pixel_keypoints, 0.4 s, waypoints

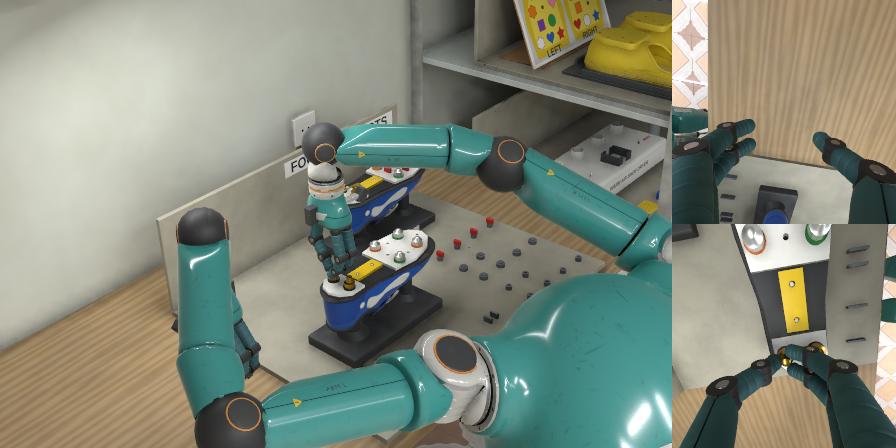R -6 73 1658, 6 86 50, 65 35 -68, 3, tips 0 -10 146, 12 9 147, -12 10 147. L -172 213 1441, 6 86 51, -81 -25 52, 62, tips 0 40 145, 12 -39 146, -12 -39 147. Base. Camera 1076, -5 -86 -50

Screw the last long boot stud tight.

R492472499496557499495565499t500506497i500496498m500493497 L377611500366694501408722499t500500500i500500500m500500500 B500500500
